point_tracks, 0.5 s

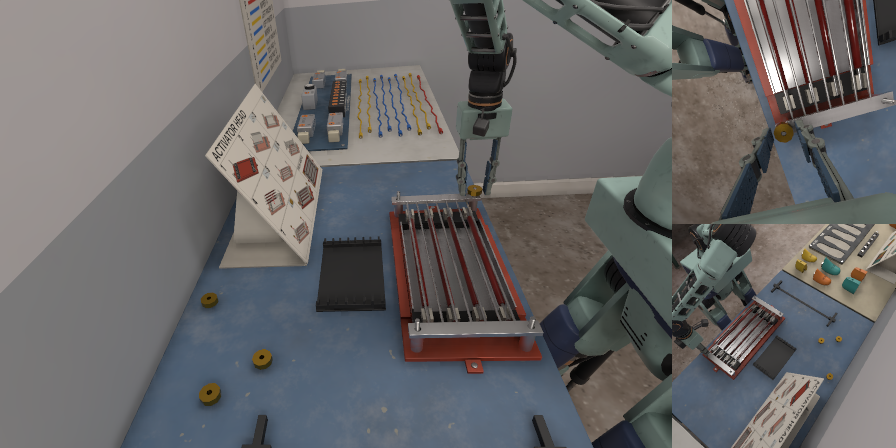R 310 -88 916, 9 82 56, -99 3 11, 40. Base. Camera 564, -8 -81 -57
0: (480.0, 132.8, 0.849)
1: (488.1, 183.2, 0.913)
2: (460.3, 184.3, 0.919)
base: (0.000, 0.000, 0.000)

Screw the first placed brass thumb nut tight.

0: (480.5, 132.9, 0.849)
1: (479.7, 178.1, 0.935)
2: (468.9, 189.7, 0.898)
